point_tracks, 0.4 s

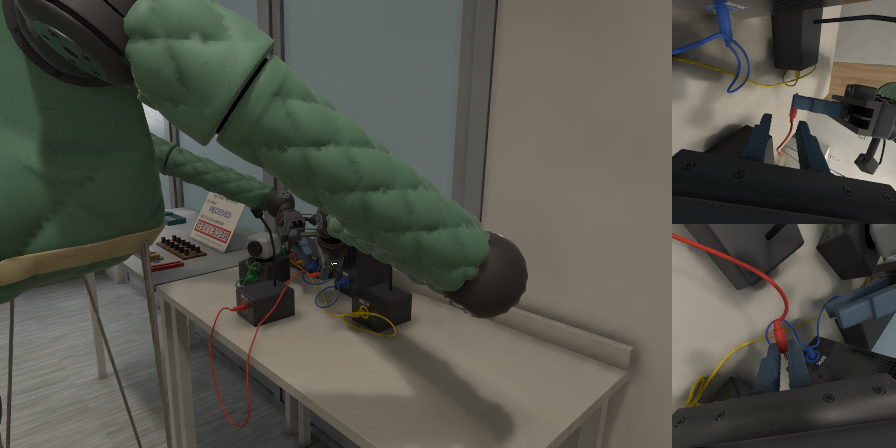R -33 126 1263, -15 68 71, -22 -73 65, 11. L -79 89 1321, 41 71 -57, 12 -66 -74, 31. Base. Camera 539, 0 -97 -24
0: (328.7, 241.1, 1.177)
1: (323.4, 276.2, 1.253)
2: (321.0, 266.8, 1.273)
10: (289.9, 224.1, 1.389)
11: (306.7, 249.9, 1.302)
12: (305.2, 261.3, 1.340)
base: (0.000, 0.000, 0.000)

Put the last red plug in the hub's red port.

0: (323.1, 237.2, 1.200)
1: (319.2, 269.2, 1.283)
2: (318.1, 263.0, 1.296)
10: (290.0, 224.1, 1.389)
11: (306.7, 249.8, 1.302)
12: (305.3, 261.3, 1.340)
